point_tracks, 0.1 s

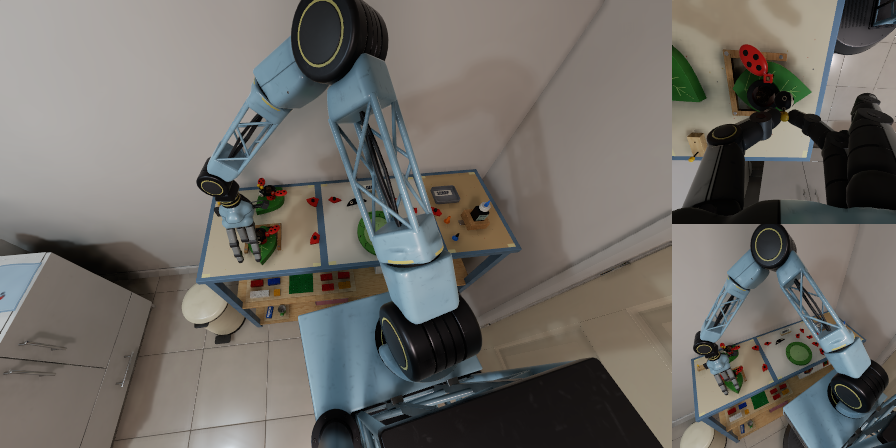R -302 33 909, 5 58 82, 11 81 -58, 7, tips 0 -15 175, 30 102 174, 0 14 178, -30 95 177. Camera 1773, 0 -55 -83
0: (237.7, 211.7, 0.811)
1: (250.3, 229.2, 0.917)
2: (249.7, 235.4, 0.901)
3: (0.000, -0.015, 0.175)
4: (0.030, 0.102, 0.174)
5: (0.000, 0.014, 0.178)
6: (-0.030, 0.095, 0.177)

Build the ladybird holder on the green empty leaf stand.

0: (237.8, 211.6, 0.811)
1: (250.3, 229.9, 0.915)
2: (249.8, 234.6, 0.903)
3: (0.000, -0.013, 0.174)
4: (0.030, 0.104, 0.173)
5: (0.000, 0.011, 0.177)
6: (-0.030, 0.094, 0.177)
